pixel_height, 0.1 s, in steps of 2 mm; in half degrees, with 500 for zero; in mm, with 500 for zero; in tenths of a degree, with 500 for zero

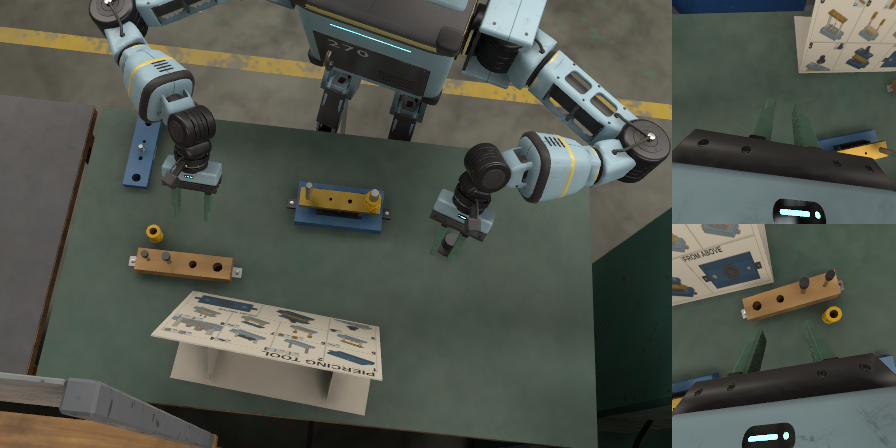R -230 1356 517, -8 85 -52, -99 0 15, 53. L 284 1283 414, -25 82 -52, -90 0 43, 25. Base. Camera 2349, 5 94 34, 100 -5 0

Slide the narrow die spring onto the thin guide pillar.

R167217487500512501500 L442251533 B500500500
